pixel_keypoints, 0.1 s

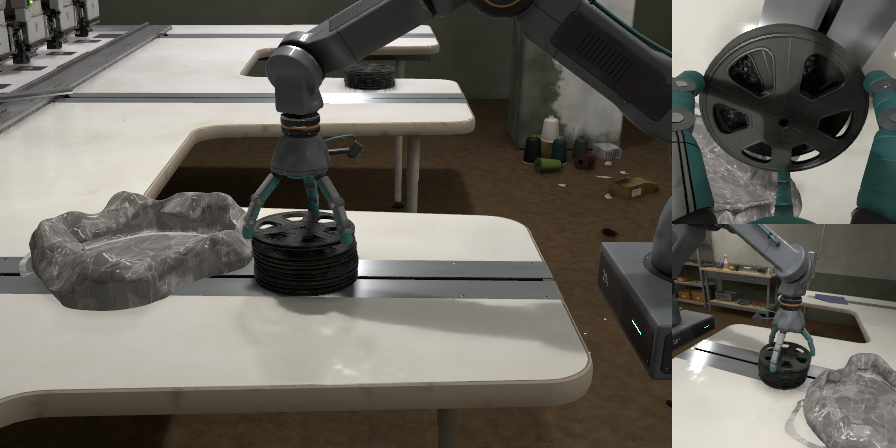R -53 3 1369, 1 94 33, -17 33 -93, 142, tips 0 -87 143, 76 44 143, -76 43 143. Camera 552, -1 -94 -34

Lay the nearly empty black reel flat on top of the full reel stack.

R464395504476481504454532505t500515505i479487507m522487507
